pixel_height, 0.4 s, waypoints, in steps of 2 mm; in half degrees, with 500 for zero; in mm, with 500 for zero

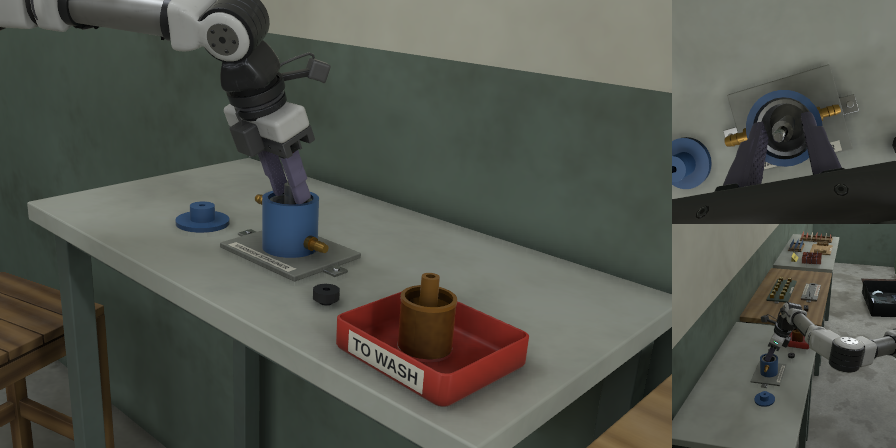R -49 290 941, 28 93 25, 66 0 -75, 34. Camera 1241, 1 34 94, 100 -4 0

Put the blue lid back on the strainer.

R288151499500499500518
